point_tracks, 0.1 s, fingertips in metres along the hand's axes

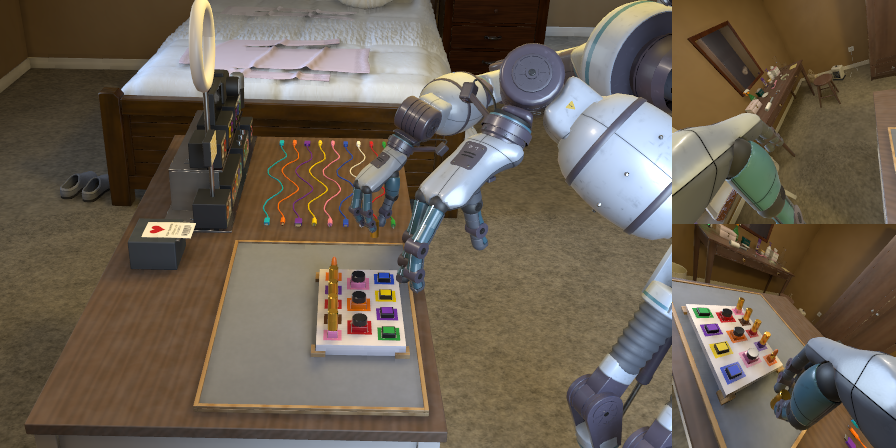R 90 -7 1846, -2 89 46, -87 21 -45, 9, tips 21 42 153, 34 72 155, 8 70 154. L 147 42 1077, -1 89 46, 74 -30 60, 119, tips 22 14 152, 30 -130 154, 6 -130 154. Camera 962, 2 -89 -46
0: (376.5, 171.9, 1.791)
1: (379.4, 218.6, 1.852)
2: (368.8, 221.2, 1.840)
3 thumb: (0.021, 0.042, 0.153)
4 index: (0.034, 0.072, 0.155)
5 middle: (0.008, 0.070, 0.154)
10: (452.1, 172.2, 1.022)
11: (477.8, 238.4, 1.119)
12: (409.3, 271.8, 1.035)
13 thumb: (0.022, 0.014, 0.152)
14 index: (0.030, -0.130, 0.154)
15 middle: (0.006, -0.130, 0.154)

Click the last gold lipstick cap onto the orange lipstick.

0: (368.1, 169.5, 1.765)
1: (369.5, 217.5, 1.823)
2: (362.0, 219.3, 1.814)
3 thumb: (0.024, 0.061, 0.147)
4 index: (0.032, 0.062, 0.152)
5 middle: (0.008, 0.062, 0.150)
10: (451.2, 173.0, 1.022)
11: (477.1, 239.0, 1.119)
12: (408.4, 272.5, 1.035)
